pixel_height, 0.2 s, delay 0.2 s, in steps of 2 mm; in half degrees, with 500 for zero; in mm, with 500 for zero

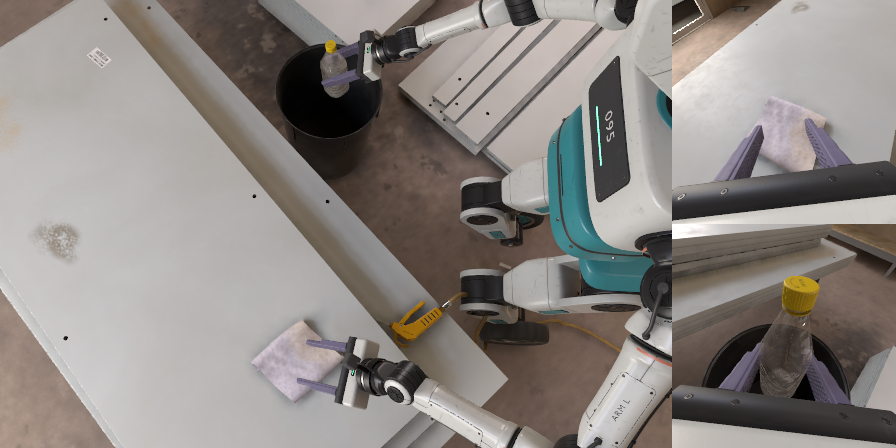R 17 1326 840, -76 64 7, 9 0 100, 66. L -24 1199 48, -69 71 16, 23 0 97, 70. Camera 1827, 3 96 29, 100 -3 0

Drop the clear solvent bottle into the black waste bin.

R327071250500500500491 L308362314
